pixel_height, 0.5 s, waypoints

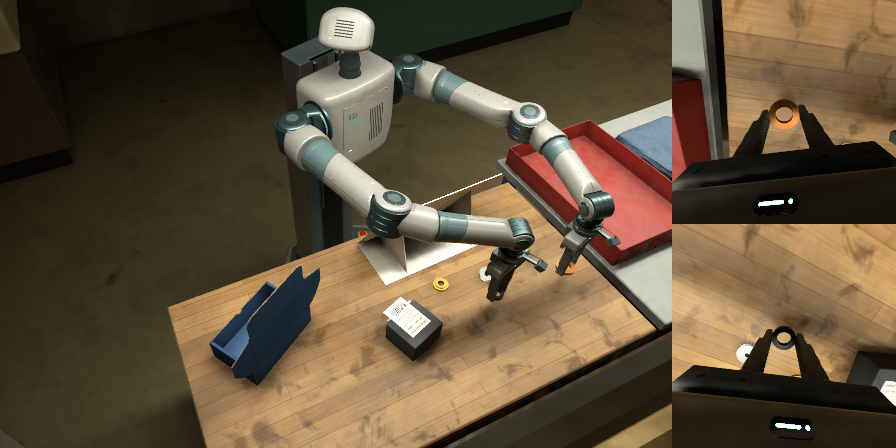R 441 1273 875, 0 100 0, -76 0 -65, 43. L 672 1273 968, 0 100 0, -76 0 -65, 54. Base. Camera 1348, -2 74 67, 100 3 0

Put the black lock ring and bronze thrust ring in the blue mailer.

R492285213500500500490 L522246124500500500490 B500500500
